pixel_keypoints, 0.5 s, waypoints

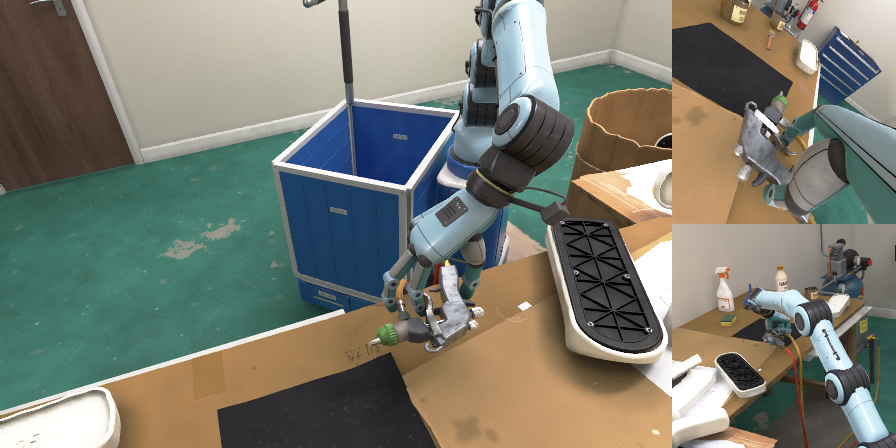R 164 106 708, 13 79 61, -96 24 -11, 73, tips 20 24 149, 29 96 149, 8 135 147, -12 50 67, -26 50 60. Camera 604, -9 -80 -60

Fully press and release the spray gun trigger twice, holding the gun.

R608509498632591497582612499t502546484i492495500m499466503r500500500l501500500
